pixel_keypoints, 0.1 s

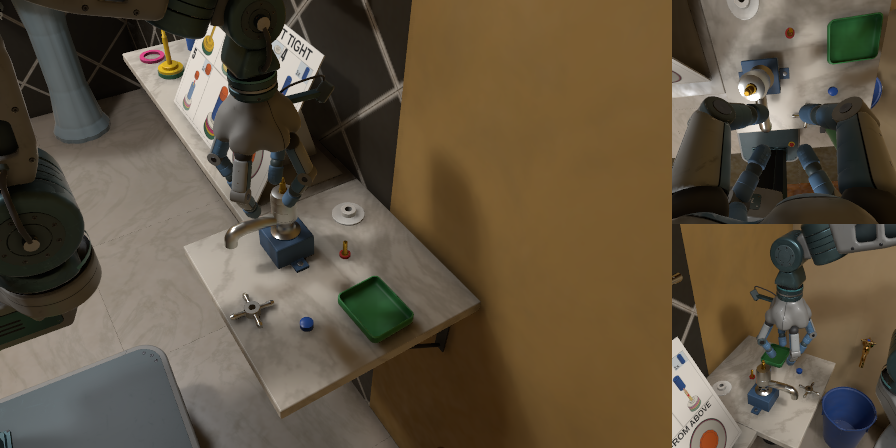R -102 -48 801, -1 72 69, -31 65 -69, 54, tips 0 -37 157, 37 0 158, 0 37 158, -37 0 157. Camera 705, 1 -72 -69

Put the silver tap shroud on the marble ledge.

R434318547449402539431444546t500500500i501500500m500500500r500500500
